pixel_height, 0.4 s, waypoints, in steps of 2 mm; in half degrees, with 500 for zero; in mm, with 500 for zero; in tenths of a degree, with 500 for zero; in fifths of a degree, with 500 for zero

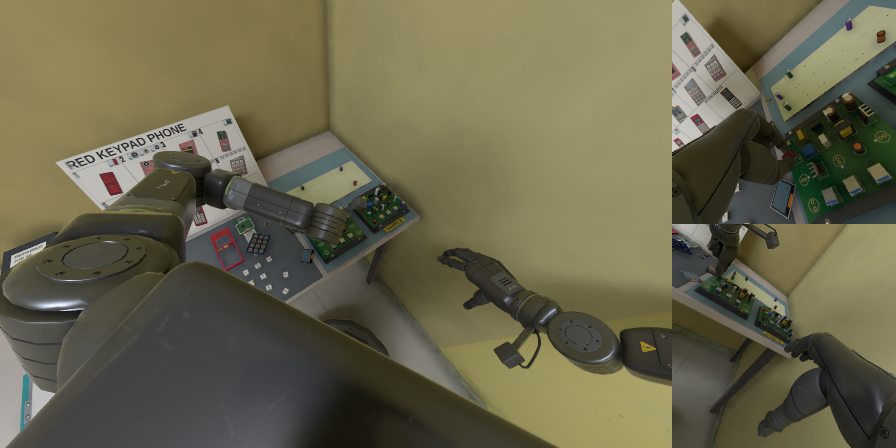R 278 518 167, -12 95 27, -37 -30 88, 96, tips 15 -12 123, 21 106 124, 4 106 125, -13 107 122, -28 104 102. L -66 573 333, 0 100 0, 56 0 -83, 0, tips 15 -39 124, 16 -57 125, 7 -45 63, -10 -42 56, -22 -41 51. Base. Head 26 57. Camera 1423, 0 85 53, 100 0 0

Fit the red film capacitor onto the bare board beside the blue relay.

R455280452 L314232422500500500500t501490497i501509497m500500500r500500500l501500500 B500500500
